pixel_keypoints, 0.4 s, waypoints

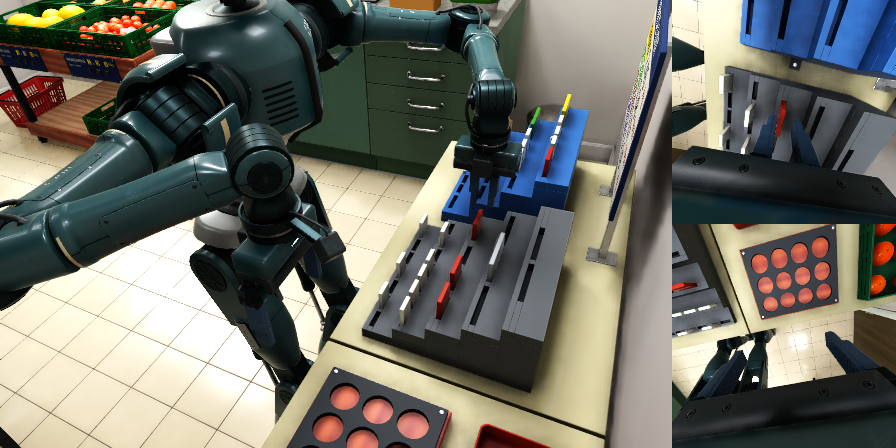R -58 97 642, 10 77 63, -45 60 -66, 110. L 284 -49 975, 10 77 63, 89 22 -41, 22. Base. Camera 756, -10 -77 -63

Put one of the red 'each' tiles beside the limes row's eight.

R438504499 L644418521650498519629491519
